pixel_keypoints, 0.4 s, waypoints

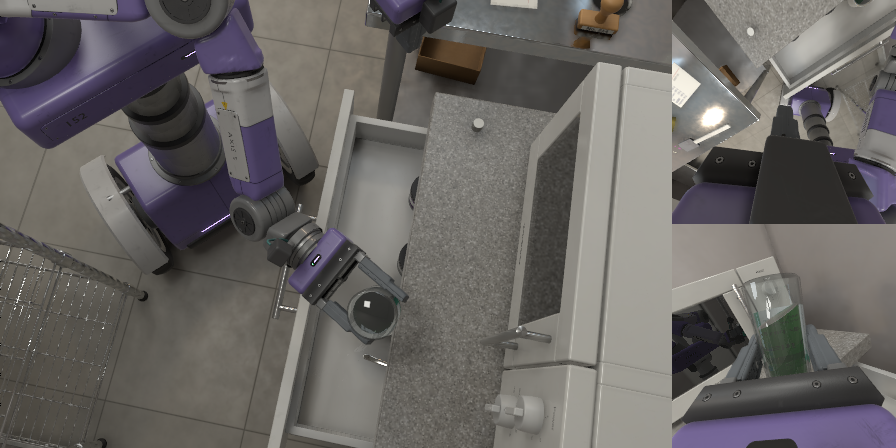R 59 117 784, 73 61 -32, -63 77 4, 60. L 90 -231 753, 0 26 97, -83 54 -14, 0. Camera 1040, 0 -26 -97

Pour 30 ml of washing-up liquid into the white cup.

R481548526563600529529661524 L585135500566228500579216500
